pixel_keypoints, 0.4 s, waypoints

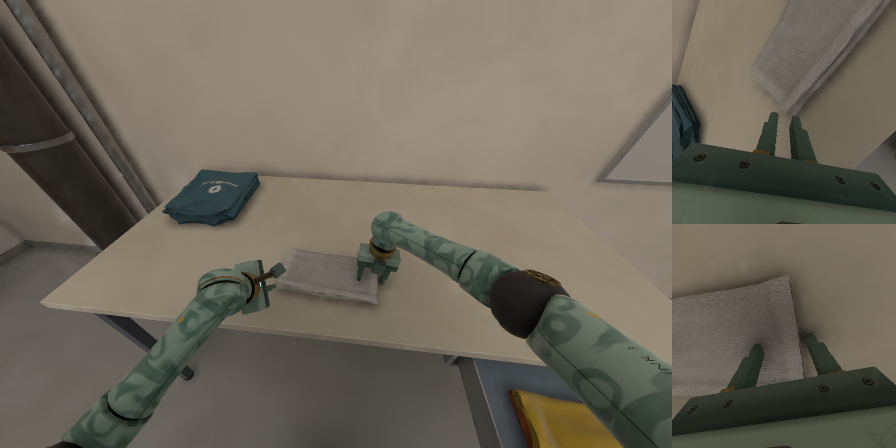R 106 165 682, -12 75 65, 99 17 -2, 60. L -180 157 609, 13 15 98, 24 96 -18, 18. Base. Head 7 40. Camera 1401, 0 -77 -64

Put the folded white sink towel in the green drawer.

R543541504521577503546583503 L400561529432589490423560524 B500500500 E501500
